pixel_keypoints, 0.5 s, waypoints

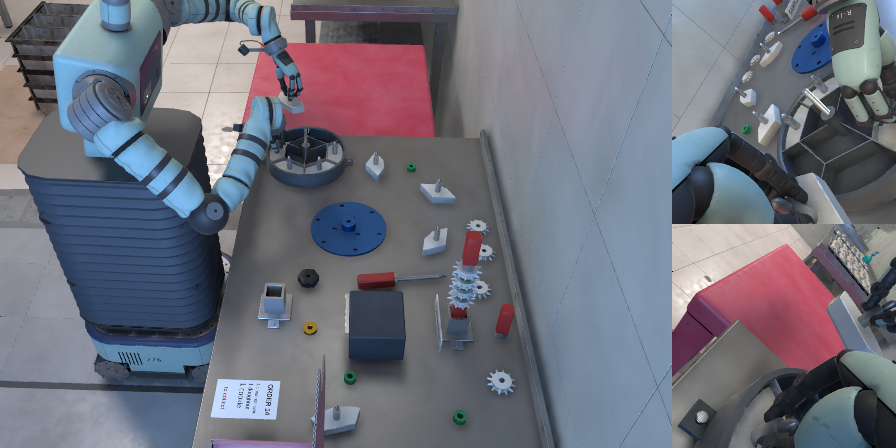R -158 -207 1706, 2 71 71, 16 -70 70, 6, tips 13 30 104, 18 51 105, 3 47 105. L -127 -355 1745, 1 72 69, -76 -45 47, 6, tips 13 -28 105, 19 -46 106, 4 -47 105. Base. Camera 1089, 0 -72 -69

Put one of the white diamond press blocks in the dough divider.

R435313488438376487440364490t500497500i500503500m500503500 L450246500450303499455306501t502488496i499510496m501504498 B500500500
